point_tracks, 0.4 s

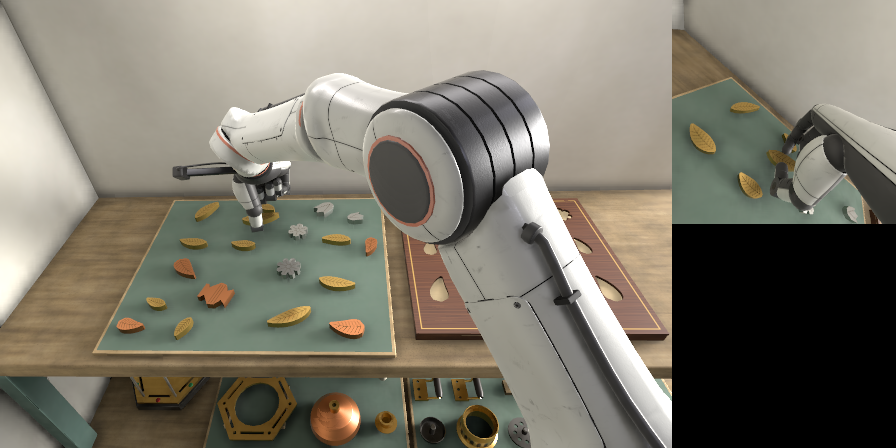R -166 -11 903, 3 77 64, -12 -64 76, 7, tips 24 44 155, 25 84 157, 9 62 91, -14 58 81, -31 58 74. Base. Camera 605, -4 -76 -65
0: (248.4, 170.4, 0.826)
1: (257.6, 221.8, 0.892)
2: (257.9, 213.8, 0.913)
3: (0.024, 0.044, 0.155)
4: (0.025, 0.084, 0.157)
5: (0.009, 0.062, 0.091)
6: (-0.014, 0.058, 0.081)
7: (-0.031, 0.058, 0.074)
base: (0.000, 0.000, 0.000)

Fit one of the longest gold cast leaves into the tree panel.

0: (253.1, 169.8, 0.820)
1: (261.7, 220.4, 0.889)
2: (262.5, 214.5, 0.905)
3: (0.025, 0.057, 0.150)
4: (0.027, 0.073, 0.151)
5: (0.009, 0.064, 0.089)
6: (-0.015, 0.061, 0.079)
7: (-0.031, 0.060, 0.072)
